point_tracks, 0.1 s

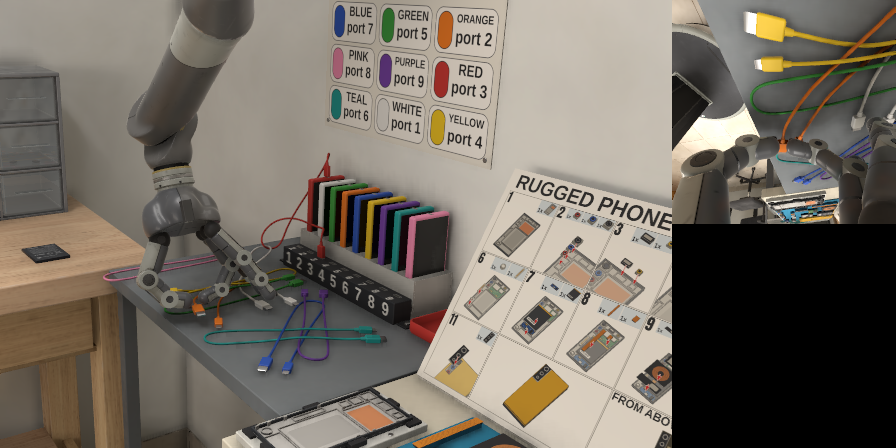R -206 119 1129, 19 98 -1, 91 -17 38, 7, tips 0 -18 158, 30 111 168, 0 13 160, -30 103 173. Base. Camera 473, 4 -96 -29
0: (181.2, 223.8, 1.130)
1: (187.3, 304.9, 1.124)
2: (205.4, 301.0, 1.134)
3: (0.000, -0.018, 0.158)
4: (0.030, 0.111, 0.168)
5: (0.000, 0.013, 0.160)
6: (-0.030, 0.103, 0.173)
base: (0.000, 0.000, 0.000)

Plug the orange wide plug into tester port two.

0: (181.1, 219.2, 1.129)
1: (189.4, 299.8, 1.124)
2: (202.5, 297.0, 1.132)
3: (0.000, -0.006, 0.151)
4: (0.030, 0.103, 0.173)
5: (0.000, -0.003, 0.150)
6: (-0.030, 0.101, 0.174)
